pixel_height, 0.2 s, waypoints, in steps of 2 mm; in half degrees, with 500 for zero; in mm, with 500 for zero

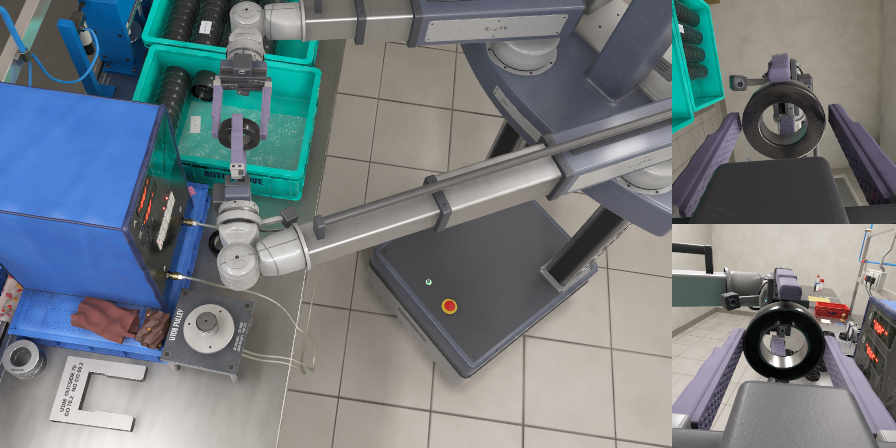R -107 970 652, 0 0 -100, -100 0 0, 69. L -107 970 640, -6 0 100, 0 -100 0, 80. Camera 2201, 5 90 44, 100 -6 0

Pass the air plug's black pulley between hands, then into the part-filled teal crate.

R239130615501500499489 L238140615500500500500
